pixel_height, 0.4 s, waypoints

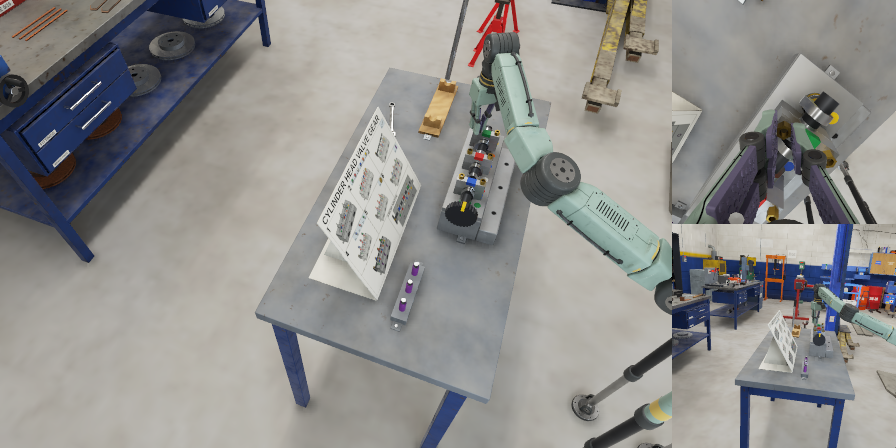R 384 929 1047, 0 100 0, 97 0 24, 12. Base. Camera 1107, -2 80 60, 100 3 0

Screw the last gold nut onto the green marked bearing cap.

R477124178499610500495 B500500500
